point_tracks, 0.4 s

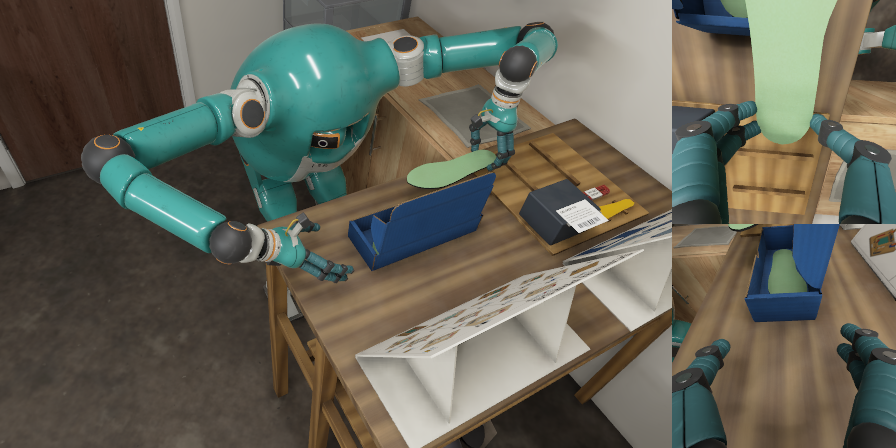R -15 52 1027, 71 9 70, 47 68 -56, 116, tips 0 -67 146, 12 66 147, -12 66 147. L 355 -163 1192, -8 70 71, -47 -65 59, 51, tips 0 35 145, 12 -35 147, -12 -31 146. Base. Camera 1716, 7 -66 -74
0: (281.7, 245.3, 0.943)
1: (312.7, 225.9, 1.065)
2: (343.5, 273.0, 0.989)
3: (0.000, -0.067, 0.146)
4: (0.012, 0.066, 0.147)
5: (-0.012, 0.066, 0.147)
10: (499.7, 111.1, 1.107)
11: (474.6, 146.1, 1.213)
12: (494.0, 163.1, 1.171)
13: (0.000, 0.035, 0.145)
14: (0.012, -0.035, 0.147)
15: (-0.012, -0.031, 0.146)
base: (0.000, 0.000, 0.000)

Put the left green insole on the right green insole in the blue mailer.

0: (281.6, 245.4, 0.943)
1: (312.7, 226.0, 1.065)
2: (343.3, 273.0, 0.989)
10: (465.6, 123.0, 1.069)
11: (446.4, 161.3, 1.169)
12: (461.7, 174.9, 1.134)
13: (0.000, 0.026, 0.144)
14: (0.012, -0.026, 0.145)
15: (-0.012, -0.023, 0.145)
